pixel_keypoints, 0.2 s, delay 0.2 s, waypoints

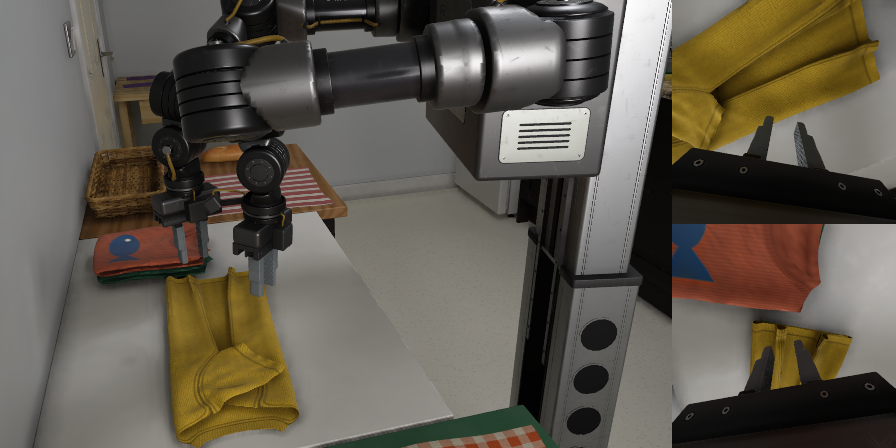R -261 53 1153, 2 92 40, 80 -25 54, 29. L -120 98 1045, -5 91 42, 41 -36 84, 30. Base. Camera 574, -2 -92 -40

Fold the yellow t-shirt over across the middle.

R340454495337554489359537502 L427478533431564533416584530 B500500499
